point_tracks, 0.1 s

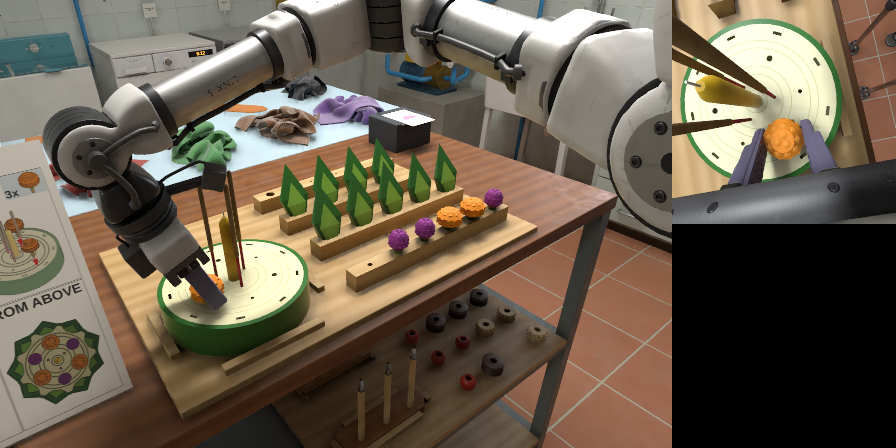R -160 80 587, 32 68 66, 58 40 -70, 38. Base. Camera 1273, -3 -87 -50
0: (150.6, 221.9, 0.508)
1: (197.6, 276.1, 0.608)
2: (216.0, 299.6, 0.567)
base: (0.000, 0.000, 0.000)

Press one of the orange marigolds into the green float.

0: (151.9, 224.5, 0.511)
1: (196.2, 275.3, 0.616)
2: (218.9, 304.7, 0.565)
